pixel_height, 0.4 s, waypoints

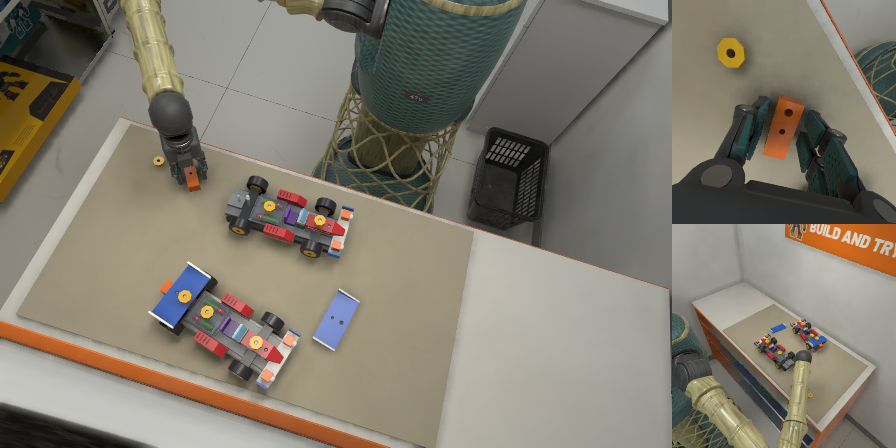R -257 1044 596, -1 100 0, 95 1 31, 46. Base. Camera 1083, 10 91 41, 99 -11 0

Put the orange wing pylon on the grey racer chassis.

R189169040500500500456 B500500500
